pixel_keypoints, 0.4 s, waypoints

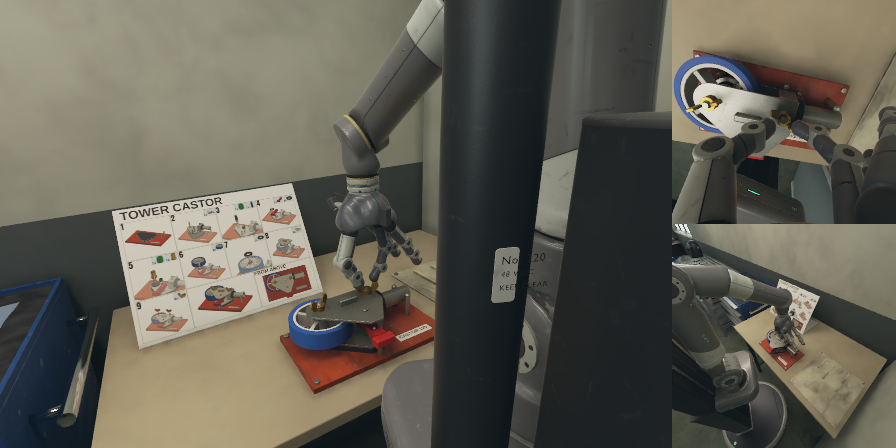R 62 104 702, 6 95 31, 79 -24 56, 19, tips 0 -22 175, 30 117 163, 0 20 178, -30 118 162. Base. Camera 435, -6 -95 -31

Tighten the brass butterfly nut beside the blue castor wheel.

R526433465509532442545513490t500470500i500507494m500530500r500506494 B500500500
